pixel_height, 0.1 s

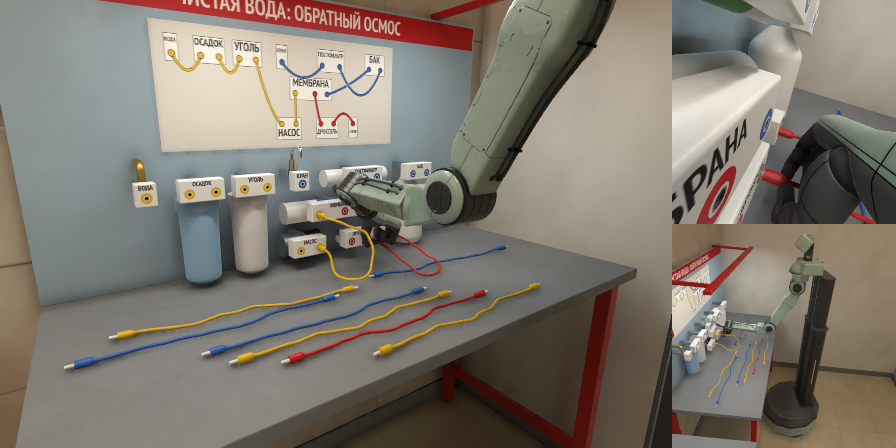R 116 350 1146, -11 93 36, 87 -8 48, 0, tips 21 45 128, 25 66 130, 8 52 79, -13 49 71. Base. Camera 396, 0 24 97, 100 1 0

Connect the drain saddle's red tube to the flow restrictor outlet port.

R370242048500499500500t505525484i505476483m500501498r500501498 B500500500
